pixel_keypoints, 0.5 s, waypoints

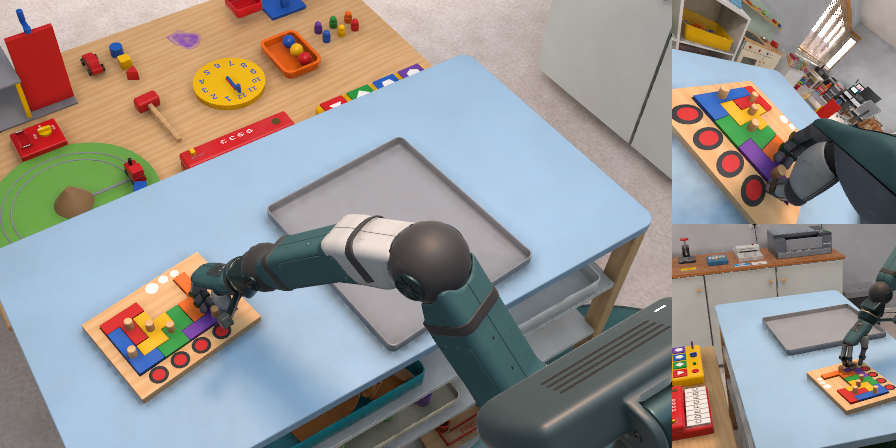R -214 151 1489, -5 65 76, -76 -51 39, 24, tips 15 27 124, 24 66 125, 7 66 125. Base. Camera 1277, 0 -64 -77

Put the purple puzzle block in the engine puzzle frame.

R373558495386630496371612495t501500500i499500501m500501500 B500500500
